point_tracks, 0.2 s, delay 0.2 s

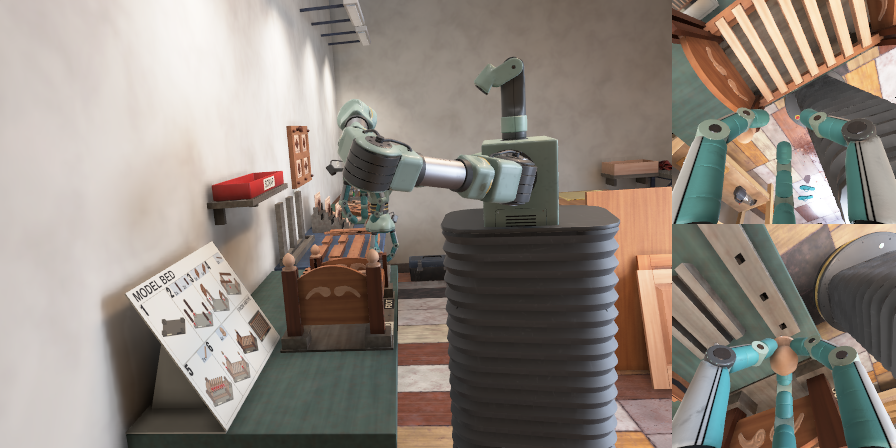R 152 111 1694, 7 98 17, 39 13 -91, 20, tips 0 -17 145, 14 8 146, -18 11 146. L 69 -20 1276, 8 97 23, 10 -24 97, 38, tips 0 28 147, 23 -13 147, -23 -13 146. Base. Camera 506, -8 -98 -17
0: (379.0, 220.9, 1.673)
1: (378.4, 255.6, 1.712)
2: (384.0, 257.9, 1.675)
3: (0.000, -0.017, 0.145)
4: (0.014, 0.008, 0.146)
5: (-0.018, 0.011, 0.146)
10: (359.6, 166.9, 1.249)
11: (363.6, 212.5, 1.304)
12: (362.4, 217.7, 1.248)
13: (0.000, 0.028, 0.147)
14: (0.023, -0.013, 0.147)
15: (-0.023, -0.013, 0.146)
base: (0.000, 0.000, 0.000)

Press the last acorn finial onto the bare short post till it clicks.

0: (376.5, 200.1, 1.579)
1: (377.0, 237.7, 1.611)
2: (380.8, 239.0, 1.588)
3: (0.000, 0.006, 0.132)
4: (-0.015, -0.008, 0.124)
5: (0.012, -0.007, 0.123)
10: (359.6, 166.9, 1.248)
11: (363.6, 212.5, 1.304)
12: (362.4, 217.8, 1.248)
